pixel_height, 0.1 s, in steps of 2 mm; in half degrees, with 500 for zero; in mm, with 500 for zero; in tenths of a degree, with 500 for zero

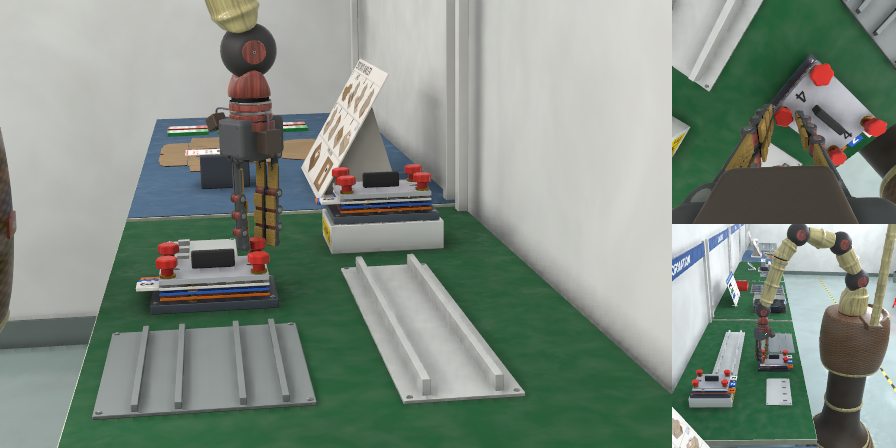R -132 391 1658, 0 100 1, -66 0 -75, 37. Base. Camera 1277, -1 22 97, 100 2 0

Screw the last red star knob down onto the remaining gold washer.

R254233443500441500500 B500500500
